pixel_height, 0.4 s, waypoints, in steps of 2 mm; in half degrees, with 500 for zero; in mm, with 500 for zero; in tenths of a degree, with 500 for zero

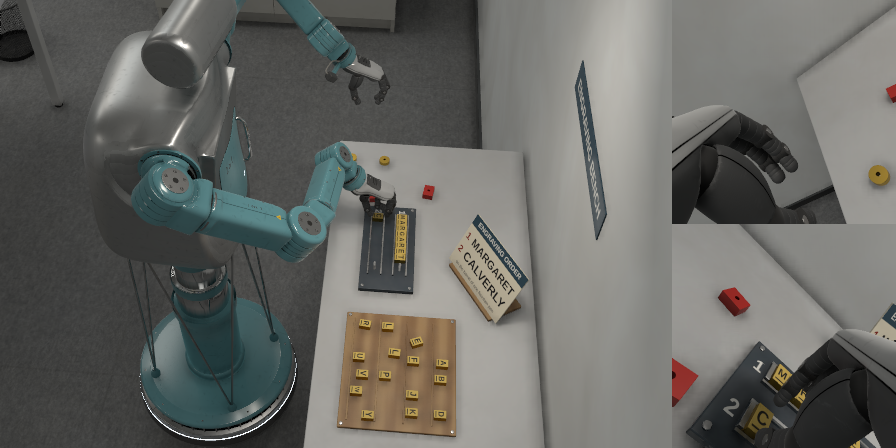R 108 1603 1366, 4 100 -1, 99 -4 -10, 14, tips 15 26 124, 15 66 125, 7 44 63. L 82 1468 1633, 0 100 -1, -99 0 -16, 35, tips 15 -22 124, 24 -72 125, 6 -72 125. Base. Camera 2446, 0 77 64, 100 0 0

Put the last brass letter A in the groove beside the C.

R399253432500500500505t500496500i500505500m499499510 L367098489500500500501t500500500i500500500m500500500 B500500500
